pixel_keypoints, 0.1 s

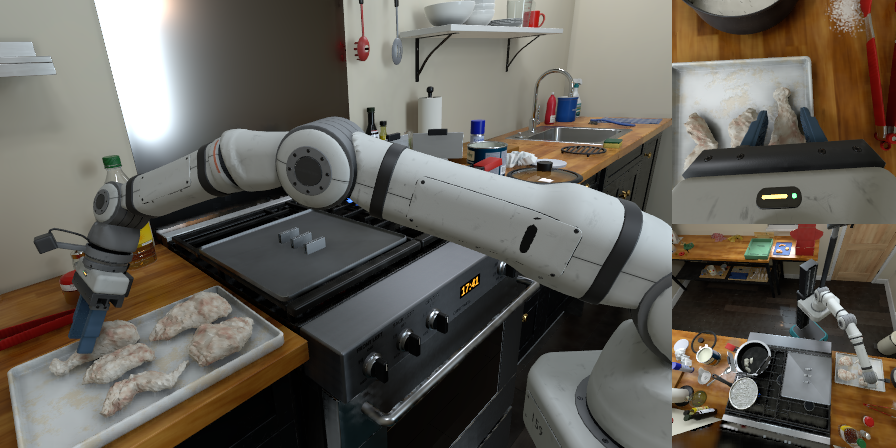R -411 184 647, -30 95 0, -69 -22 69, 47. Base. Camera 1331, -7 -93 -35

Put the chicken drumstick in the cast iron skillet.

R271576507254694507244668507 B500500500
